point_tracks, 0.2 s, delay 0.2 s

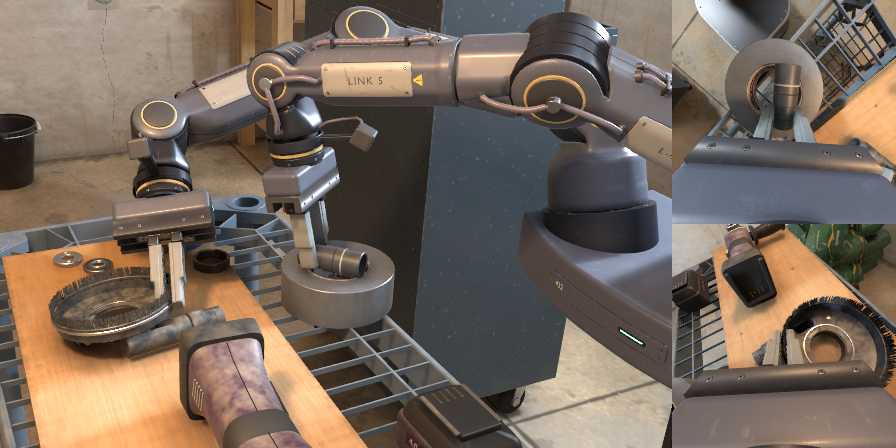R -184 81 911, 15 86 -48, -99 14 -6, 7. L -26 36 1026, 15 93 33, -40 37 -84, 26. Camera 1389, 4 -91 -42
0: (162.9, 203.6, 0.969)
1: (180.8, 294.3, 0.912)
2: (156.3, 297.9, 0.910)
10: (297.7, 159.5, 0.986)
11: (305.8, 259.0, 1.006)
12: (321.4, 244.3, 1.045)

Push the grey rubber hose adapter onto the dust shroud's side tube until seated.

0: (162.8, 203.5, 0.969)
1: (177.5, 294.9, 0.912)
2: (159.0, 297.5, 0.911)
10: (298.7, 144.7, 0.976)
11: (310.5, 241.3, 1.009)
12: (317.9, 235.0, 1.025)
